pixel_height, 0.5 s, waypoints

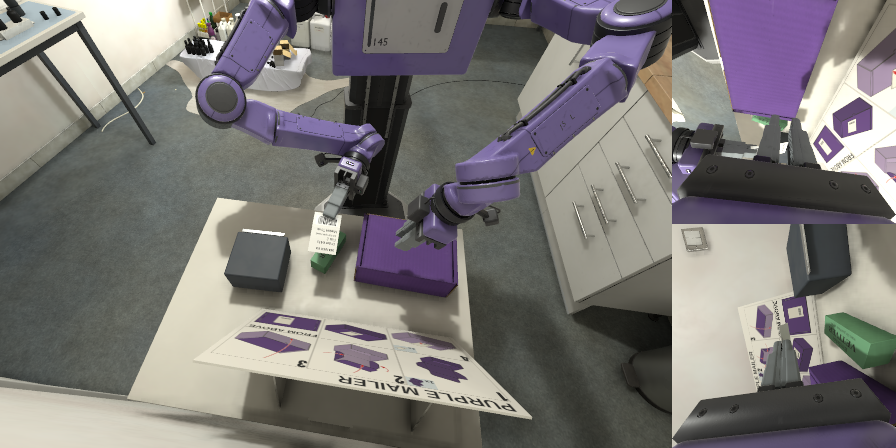R -3 559 388, -40 15 -90, 2 99 16, 0. L 143 522 302, -36 93 7, -19 0 -98, 16. Base. Camera 693, 1 84 54, 100 -2 0

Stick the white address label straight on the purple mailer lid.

R392218129500503500499 L403240166501500500484 B500500500
